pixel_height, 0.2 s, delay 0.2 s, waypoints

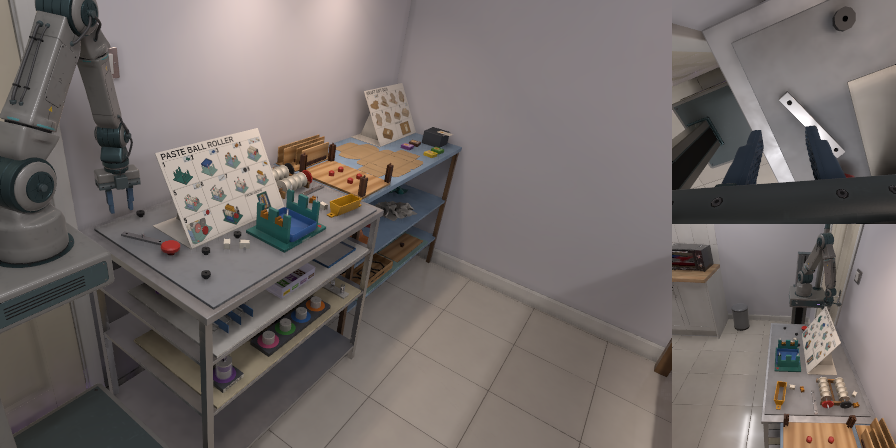R -559 687 1220, 0 100 0, 79 0 61, 41. Base. Camera 804, 6 48 88, 99 -12 0

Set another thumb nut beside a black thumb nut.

R127198094500487500500 B500500501
